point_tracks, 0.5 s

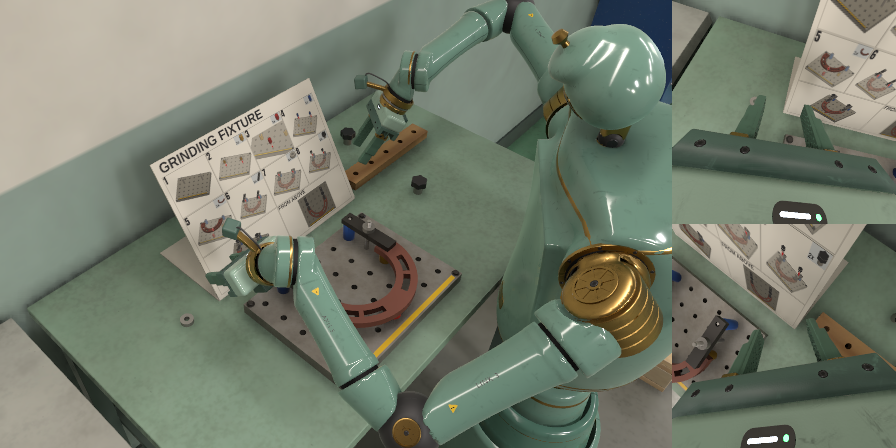R 56 -164 1331, -51 69 52, -16 -66 73, 58. L -197 79 1074, -64 11 76, 61 -53 58, 48. Base. Camera 960, 3 -72 -70
0: (390.8, 105.0, 1.269)
1: (364.0, 158.7, 1.303)
2: (357.3, 138.3, 1.360)
10: (260.8, 263.9, 0.982)
11: (237.6, 256.7, 1.094)
12: (209.9, 278.7, 1.054)
base: (0.000, 0.000, 0.000)

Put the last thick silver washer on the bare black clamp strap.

0: (374.1, 71.7, 1.347)
1: (358.3, 125.6, 1.395)
2: (356.6, 107.5, 1.453)
10: (228.7, 285.0, 1.051)
11: (194.2, 283.9, 1.145)
12: (176.2, 310.9, 1.098)
